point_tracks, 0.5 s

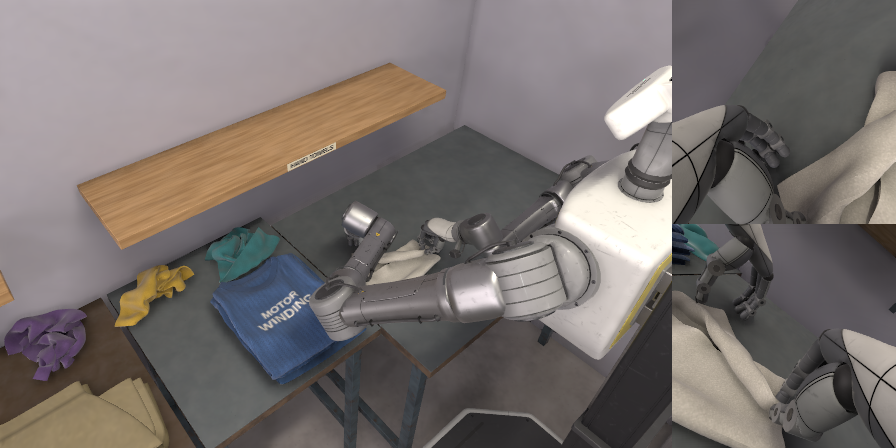R 268 75 1548, -16 60 78, -65 -66 37, 0, tips 18 44 133, 18 59 134, 7 48 68, -11 47 60. L 73 80 1553, 1 79 62, 3 62 -79, 61, tips 13 -14 134, 25 -93 136, 6 -88 135, -11 -89 132. Base. Camera 1139, 0 -74 -67
0: (437.6, 224.1, 1.454)
1: (427.3, 250.6, 1.544)
2: (422.5, 246.0, 1.551)
3: (0.018, 0.044, 0.133)
4: (0.018, 0.059, 0.134)
5: (0.007, 0.048, 0.068)
6: (-0.011, 0.047, 0.060)
10: (360.4, 218.0, 1.479)
11: (360.3, 258.9, 1.522)
12: (358.6, 241.2, 1.585)
13: (0.013, -0.014, 0.134)
14: (0.025, -0.093, 0.136)
15: (0.006, -0.088, 0.135)
16: (-0.011, -0.089, 0.132)
base: (0.000, 0.000, 0.000)

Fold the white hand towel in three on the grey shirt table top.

0: (437.6, 224.2, 1.454)
1: (427.3, 250.6, 1.544)
2: (422.5, 246.0, 1.551)
3: (0.020, 0.063, 0.125)
4: (0.022, 0.040, 0.126)
5: (0.007, 0.049, 0.068)
10: (360.1, 223.0, 1.492)
11: (359.9, 261.6, 1.541)
12: (358.5, 247.2, 1.592)
13: (0.014, -0.020, 0.134)
14: (0.025, -0.080, 0.136)
15: (0.006, -0.082, 0.135)
16: (-0.011, -0.082, 0.132)
